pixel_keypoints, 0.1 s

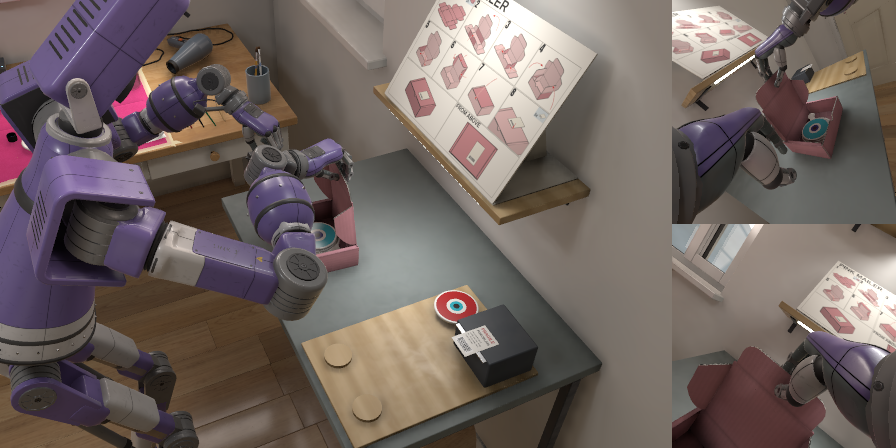R 6 -113 1453, 42 42 81, 67 -74 3, 0, tips 15 38 123, 21 55 126, 4 51 124, -13 48 122. L -164 -159 1594, 19 79 58, -87 -14 47, 14, tips 15 -26 124, 15 -67 125, 7 -43 75, -10 -40 66. Base. Camera 1891, 0 -75 -66

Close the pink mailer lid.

R468398502496430502501423501t501505498i499493498m500501500r500501500 L419335500427400499436401501t500500500i500500500m500500499r500500500 B500500500
